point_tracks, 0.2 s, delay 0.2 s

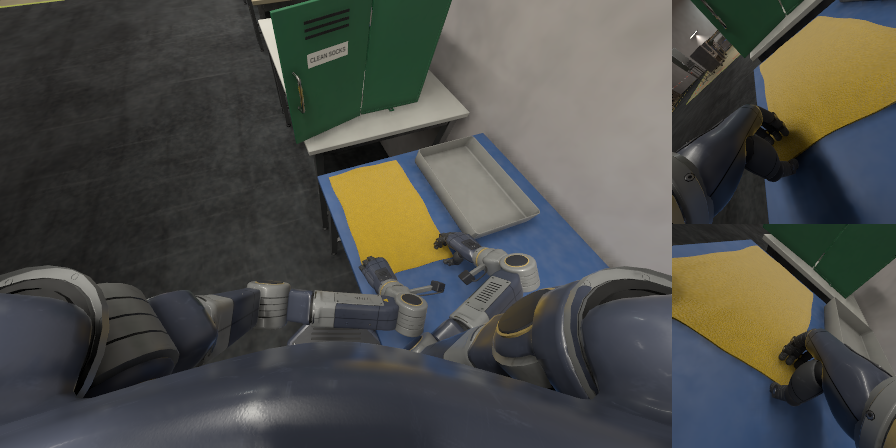R 351 97 739, -8 40 91, -33 -88 35, 38, tips 15 20 124, 21 73 125, 4 73 125, -12 74 122, -27 75 109. L 133 161 705, 2 37 93, 33 88 -35, 40, tips 15 -19 125, 21 -74 125, 4 -74 125, -12 -73 122, -28 -75 109. Base. Head 0 62. Camera 716, 0 -47 -88
0: (463.7, 240.7, 0.629)
1: (445.9, 260.7, 0.729)
2: (437.2, 244.4, 0.749)
3: (0.015, 0.020, 0.124)
4: (0.021, 0.073, 0.125)
5: (0.004, 0.073, 0.125)
6: (-0.012, 0.074, 0.122)
7: (-0.027, 0.075, 0.109)
10: (384.6, 267.1, 0.593)
11: (381.2, 283.3, 0.694)
12: (373.6, 265.1, 0.715)
13: (0.015, -0.019, 0.125)
14: (0.021, -0.074, 0.125)
15: (0.004, -0.074, 0.125)
16: (-0.012, -0.073, 0.122)
17: (-0.028, -0.075, 0.109)
base: (0.000, 0.000, 0.000)
head: (0.001, 1.082)

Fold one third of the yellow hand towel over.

0: (462.5, 239.2, 0.633)
1: (442.1, 254.0, 0.739)
2: (439.1, 248.4, 0.746)
3: (0.020, 0.067, 0.106)
4: (0.020, 0.047, 0.118)
5: (0.004, 0.057, 0.121)
6: (-0.012, 0.065, 0.122)
7: (-0.027, 0.067, 0.109)
10: (384.0, 265.7, 0.597)
11: (378.0, 275.8, 0.706)
12: (375.4, 269.8, 0.713)
13: (0.020, -0.066, 0.105)
14: (0.020, -0.047, 0.118)
15: (0.004, -0.059, 0.121)
16: (-0.012, -0.065, 0.122)
17: (-0.028, -0.068, 0.109)
head: (0.001, 1.080)
